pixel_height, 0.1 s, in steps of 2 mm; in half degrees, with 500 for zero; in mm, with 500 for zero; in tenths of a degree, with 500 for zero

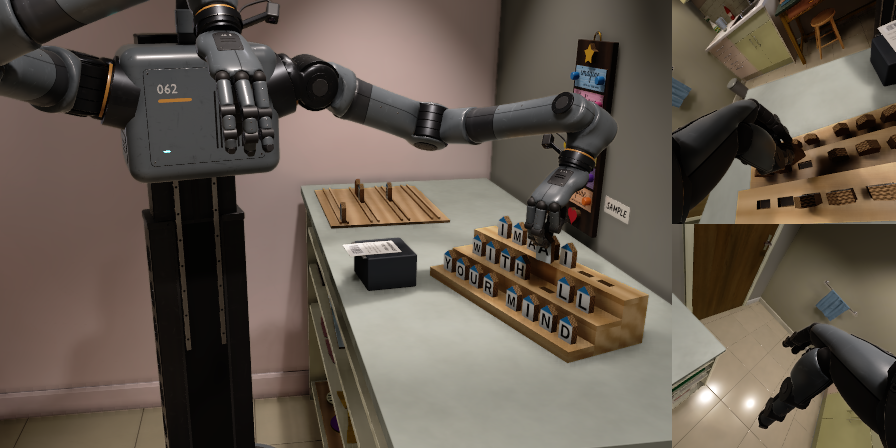R -119 160 888, 0 100 0, 37 0 -93, 96, tips 17 -13 122, 29 106 123, 6 107 125, -18 107 121. L 391 416 1212, 5 100 8, 76 -9 64, 7, tips 17 -36 123, 25 -60 124, 6 -59 124, -13 -42 57. Base. Camera 1400, 0 30 95, 100 1 0

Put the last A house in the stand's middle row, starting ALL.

R245134620t500500500 L545242486502524498493t503477490i499512495m500511494r500500500 B500500500
